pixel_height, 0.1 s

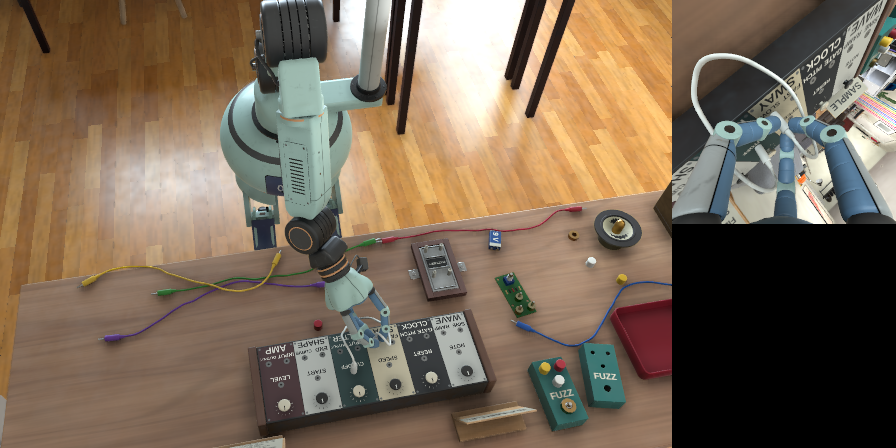R 84 1110 551, 48 71 -51, 49 -70 -52, 10, tips 0 -13 144, 9 9 147, -9 10 146. Base. Camera 1199, 1 80 60, 100 -1 0

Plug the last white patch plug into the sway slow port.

R372339075502500501490t500502499i489489493m511490493 B500500500
